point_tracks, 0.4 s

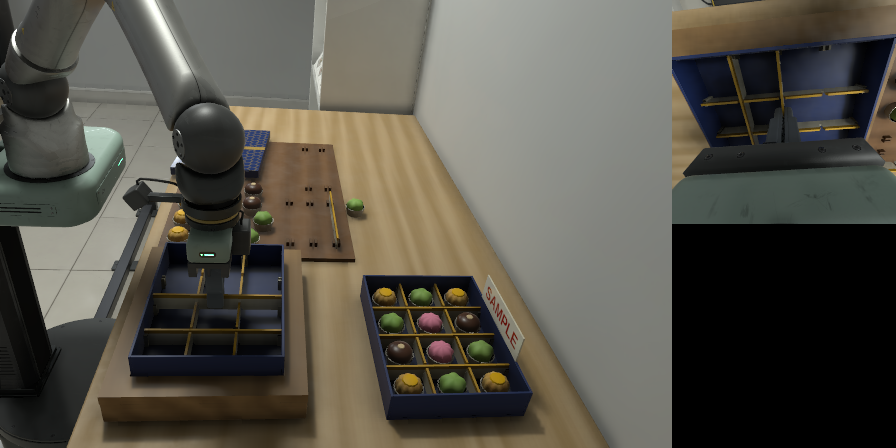R -159 95 703, -9 85 52, -9 -53 84, 2. Base. Camera 528, 8 -85 -52
0: (211.7, 217.6, 0.640)
1: (214.0, 300.4, 0.693)
2: (215.7, 289.9, 0.712)
base: (0.000, 0.000, 0.000)

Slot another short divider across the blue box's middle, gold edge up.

0: (211.9, 224.9, 0.645)
1: (214.2, 306.1, 0.700)
2: (215.8, 296.3, 0.717)
